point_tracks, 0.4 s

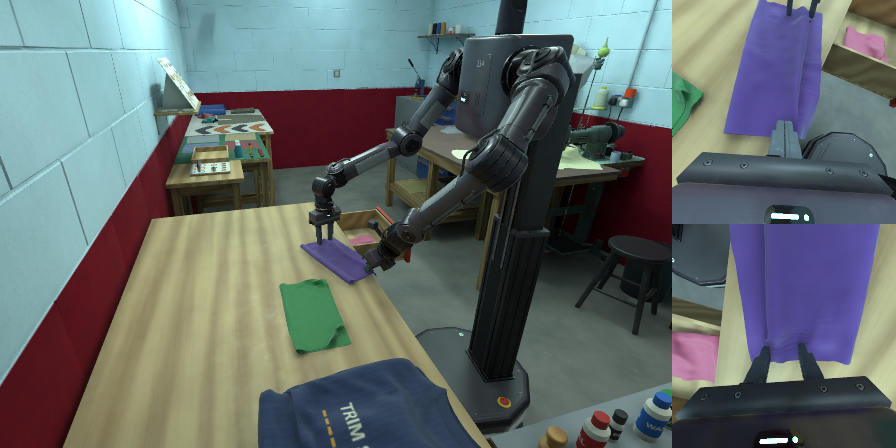R -42 58 1411, 1 91 41, -79 26 -56, 39. L 105 143 1205, -37 51 78, 79 -26 55, 0. Base. Camera 1463, 0 -91 -42
0: (323.3, 209.0, 1.362)
1: (330.1, 236.2, 1.427)
2: (317.6, 240.6, 1.395)
10: (385.1, 250.3, 1.112)
11: (369.7, 266.1, 1.210)
12: (365.1, 268.1, 1.199)
base: (0.000, 0.000, 0.000)

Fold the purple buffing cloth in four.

0: (323.3, 209.2, 1.362)
1: (330.2, 236.4, 1.428)
2: (317.7, 240.8, 1.395)
10: (388.2, 251.3, 1.123)
11: (373.3, 266.7, 1.223)
12: (367.6, 269.2, 1.209)
